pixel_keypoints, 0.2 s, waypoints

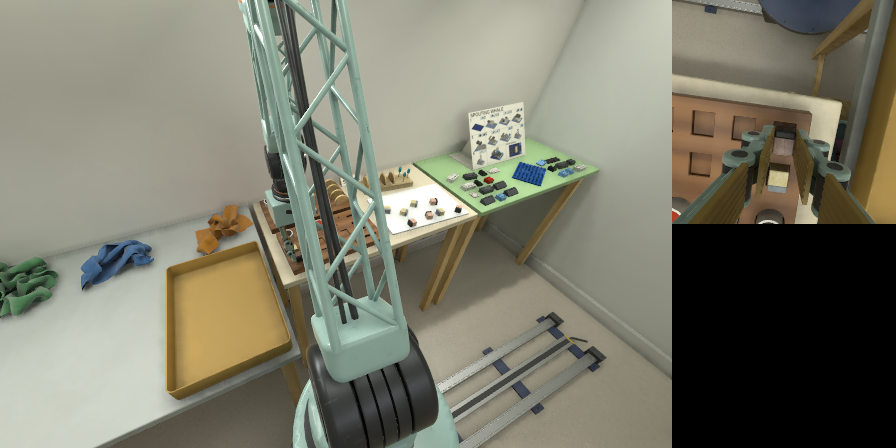R -126 93 892, 0 74 67, -90 30 -33, 24. Base. Camera 738, 0 -74 -67

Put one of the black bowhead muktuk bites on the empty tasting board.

R457502504466539502457545506 B500500500
